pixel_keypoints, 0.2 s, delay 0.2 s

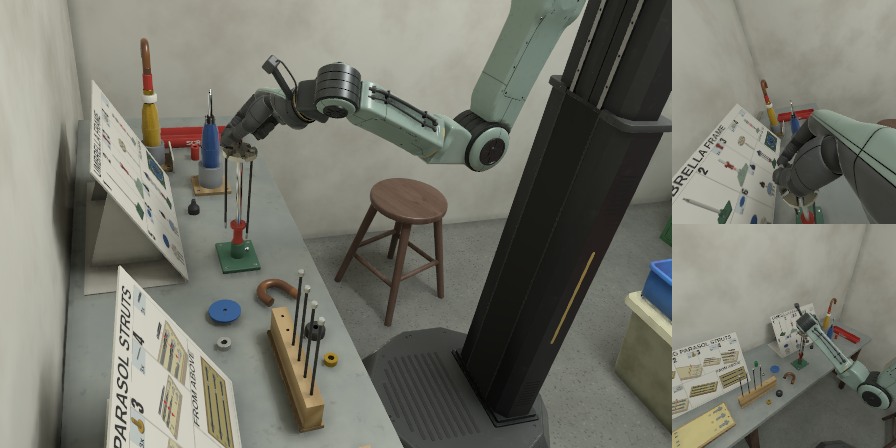R -201 -165 1057, -79 55 27, -9 -54 84, 0, tips 20 44 148, 22 68 150, 9 54 76, -13 52 67. Base. Camera 757, 12 -82 -55

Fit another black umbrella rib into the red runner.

R444313501t501509497i501491497m500499500r500500500 B500500500
